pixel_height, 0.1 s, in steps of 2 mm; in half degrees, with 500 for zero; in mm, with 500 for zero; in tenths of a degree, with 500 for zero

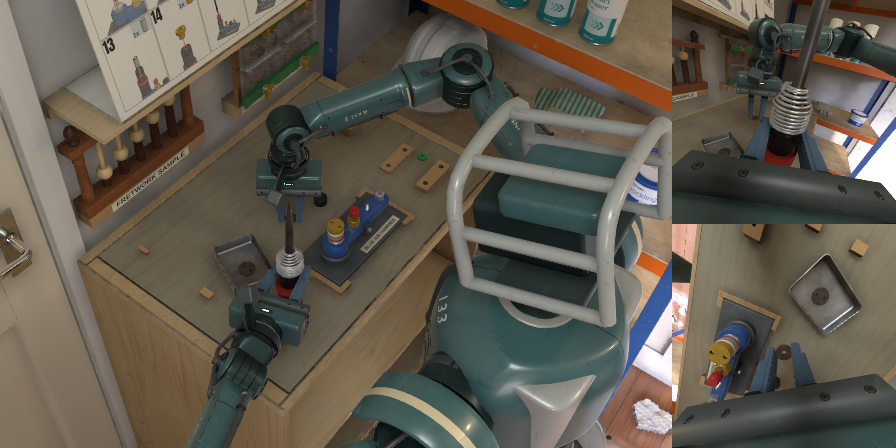R -40 1110 967, 1 100 -1, -100 1 1, 21. L -31 1014 768, 31 9 95, 95 0 -31, 35. Base. Camera 2101, 3 76 65, 100 -4 0

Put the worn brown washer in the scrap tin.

R264229484501536501491 L291270545500500500491 B500500500
